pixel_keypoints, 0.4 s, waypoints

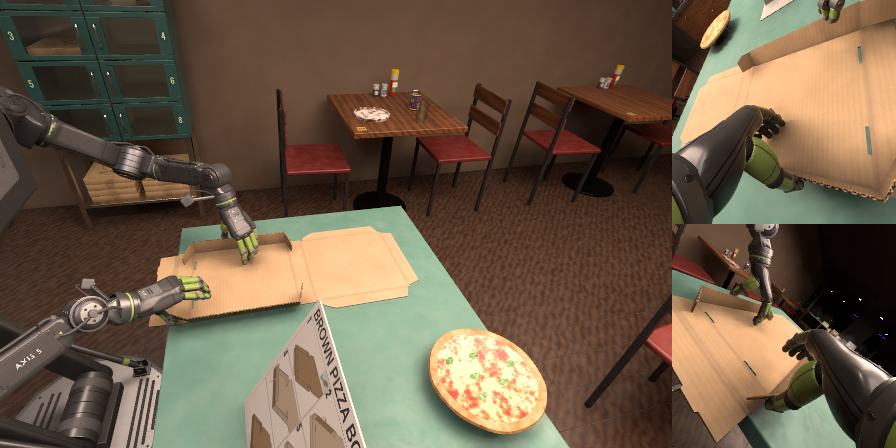R -353 189 894, 31 52 79, 65 -73 23, 78, tips 14 0 125, 21 93 125, 4 93 125, -12 94 122, -28 95 107. L -295 77 1105, -16 75 64, -73 -53 44, 83, tips 13 5 124, 21 -97 125, 3 -90 124, -12 -88 122, -27 -90 109. Base. Camera 742, 4 -81 -58

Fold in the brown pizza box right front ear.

R335565530353619528380576526t501500500i500500500m500500500r500500500l500500500 L399498507389529504407556512t502496501i499505501m501498501r500500500l500500500 B500500500
